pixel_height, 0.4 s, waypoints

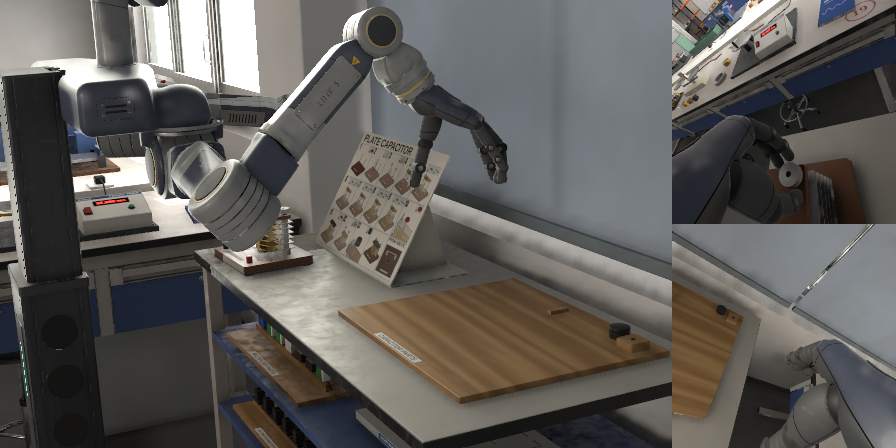R 156 292 1429, 0 100 0, 99 0 15, 96, tips 15 -12 123, 21 106 124, 4 106 125, -13 107 122, -28 104 102. L -194 511 2371, -1 100 0, 75 0 -66, 32, tips 15 -23 124, 24 -70 126, 6 -70 125, -10 -40 66, -22 -39 59. Base. Camera 651, -1 24 97, 100 5 0

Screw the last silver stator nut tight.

R455175360500500500500t500500500 L264196139500500500499t500500500i500500500m500500500r500500500l500500500 B500500500
